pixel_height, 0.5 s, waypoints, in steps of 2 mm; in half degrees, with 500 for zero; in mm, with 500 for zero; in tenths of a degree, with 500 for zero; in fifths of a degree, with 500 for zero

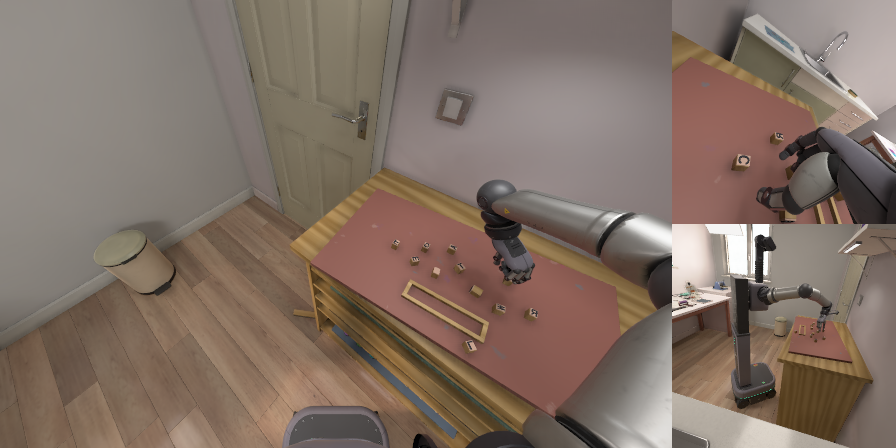R 408 495 294, 18 98 7, 34 0 -94, 27, tips 13 12 105, 13 66 105, 6 37 62, -8 34 55. Base. Head 0 48. Camera 1431, 0 74 67, 100 0 0

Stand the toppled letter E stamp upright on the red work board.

R483276463498595467499t500500500i500500500m500500500r500500500 B500500500
